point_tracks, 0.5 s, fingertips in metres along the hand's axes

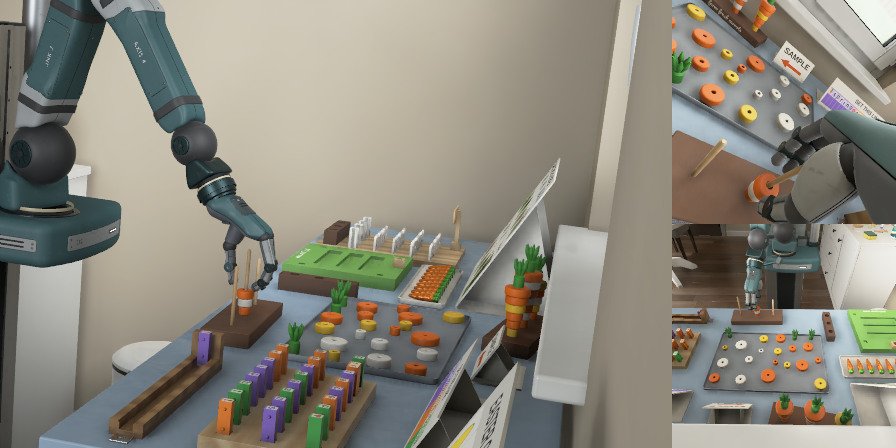R -146 90 1826, -10 98 18, 87 17 -47, 33, tips 14 23 124, 24 71 126, 6 71 125. Base. Camera 515, 10 -98 -18
0: (251.7, 206.0, 1.805)
1: (232.0, 275.1, 1.839)
2: (259.3, 281.5, 1.814)
3 thumb: (0.014, 0.023, 0.124)
4 index: (0.024, 0.071, 0.126)
5 middle: (0.006, 0.071, 0.125)
base: (0.000, 0.000, 0.000)

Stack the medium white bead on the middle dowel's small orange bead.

0: (274.2, 153.3, 1.781)
1: (252.6, 223.9, 1.816)
2: (282.2, 230.1, 1.790)
3 thumb: (0.015, 0.021, 0.124)
4 index: (0.024, 0.073, 0.126)
5 middle: (0.006, 0.072, 0.125)
